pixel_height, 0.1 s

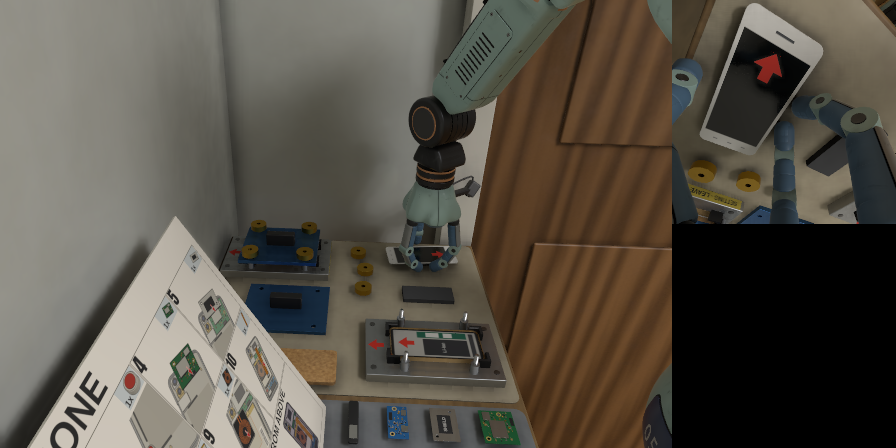R 163 503 745, 1 100 -1, 6 -1 -100, 55, tips 0 -76 146, 14 8 146, -13 8 147. Base. Camera 519, 1 50 86, 100 -2 0

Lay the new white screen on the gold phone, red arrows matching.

R424260017500500500497t500506501i500500500m500500500 B500500500
